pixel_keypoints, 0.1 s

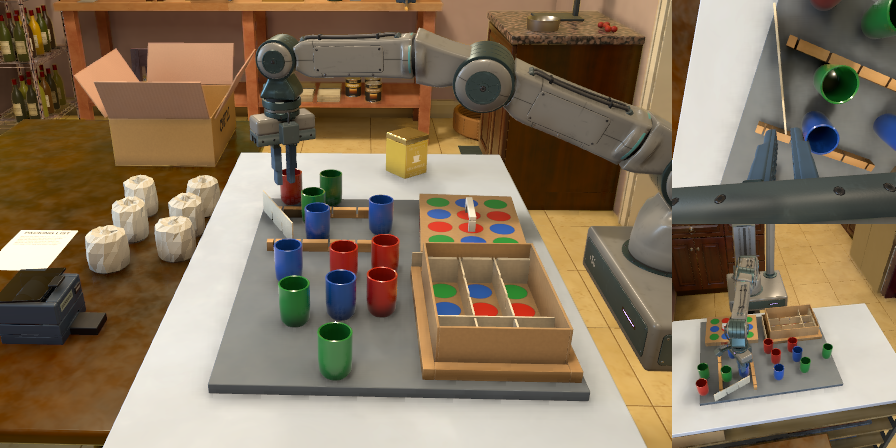R -97 -89 1316, 0 90 43, 91 -18 37, 14. Base. Camera 632, 0 -90 -43

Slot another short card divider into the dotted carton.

R445341503439435503456431503 B500500500
